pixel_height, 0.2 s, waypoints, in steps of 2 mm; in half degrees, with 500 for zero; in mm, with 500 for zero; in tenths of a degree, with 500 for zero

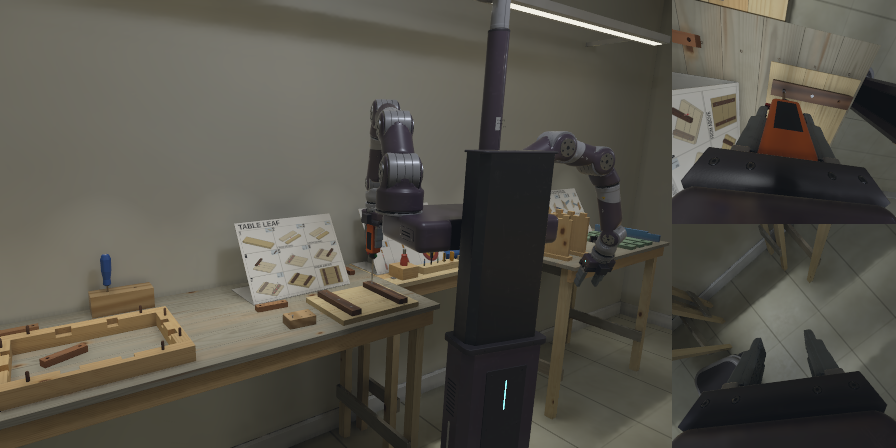R 921 518 1587, -4 88 47, 100 0 7, 55. L 145 398 1638, 0 100 2, 56 1 -83, 46. Base. Camera 1414, 0 20 98, 100 -2 0

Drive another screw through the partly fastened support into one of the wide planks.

R585281448500500500500 L372245503499500500490 B500500500
